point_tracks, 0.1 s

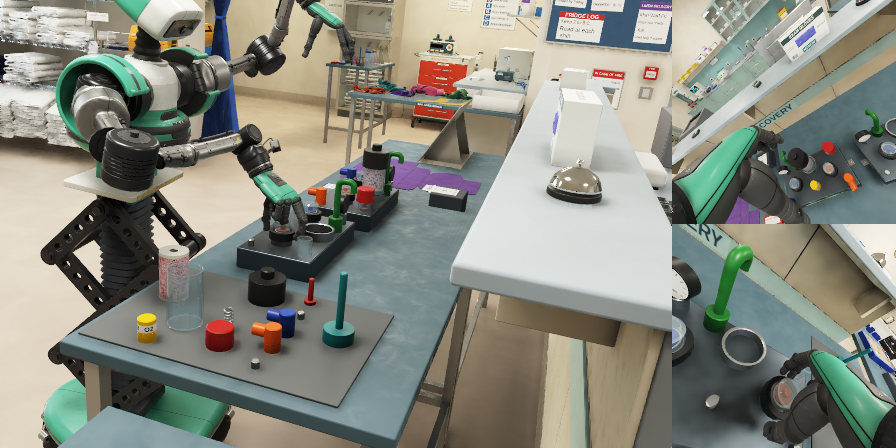R -123 13 1457, -8 94 32, 88 22 -42, 69, tips 15 4 125, 24 88 125, 6 89 126, -10 40 62, -21 38 55. L -25 -454 1701, -8 94 33, -97 -15 18, 96, tips 15 12 123, 21 -106 124, 4 -106 125, -13 -107 122, -28 -104 102. Base. Camera 575, 8 -94 -33
0: (284.5, 178.3, 1.419)
1: (265.5, 224.2, 1.476)
2: (298.1, 232.9, 1.439)
3: (0.015, 0.004, 0.125)
4: (0.024, 0.088, 0.125)
5: (0.006, 0.089, 0.126)
6: (-0.010, 0.040, 0.062)
7: (-0.021, 0.038, 0.055)
10: (329.2, 7.5, 1.661)
11: (304.9, 52.3, 1.711)
12: (346.7, 56.6, 1.691)
13: (0.015, 0.012, 0.123)
14: (0.021, -0.106, 0.124)
15: (0.004, -0.106, 0.125)
16: (-0.013, -0.107, 0.122)
17: (-0.028, -0.104, 0.102)
base: (0.000, 0.000, 0.000)

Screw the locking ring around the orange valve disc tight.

0: (284.4, 178.6, 1.418)
1: (262.2, 226.6, 1.459)
2: (300.5, 231.0, 1.454)
6: (-0.010, 0.040, 0.064)
7: (-0.021, 0.038, 0.057)
10: (329.1, 7.4, 1.661)
11: (304.8, 52.2, 1.711)
12: (346.6, 56.5, 1.690)
